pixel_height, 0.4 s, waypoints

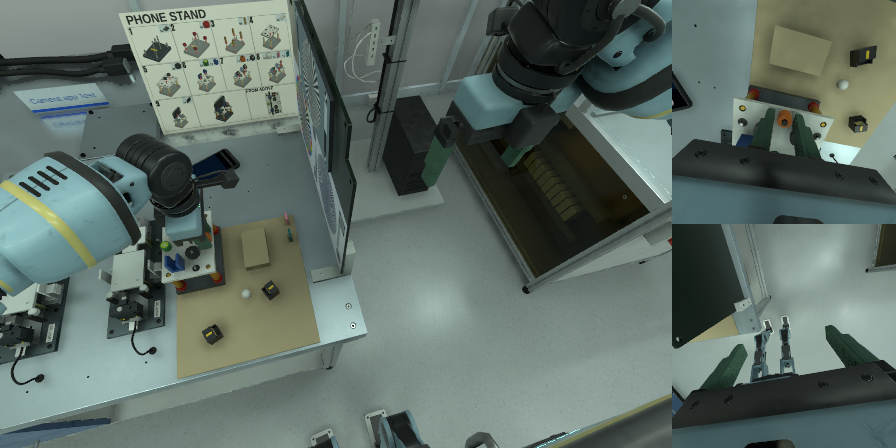R 188 307 267, 0 100 0, 95 0 30, 110. L -236 552 282, 0 100 0, 25 0 -97, 26. Base. Camera 655, 3 87 50, 100 -4 0

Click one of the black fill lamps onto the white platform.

R471164348 L200233120500499500500 B500500500
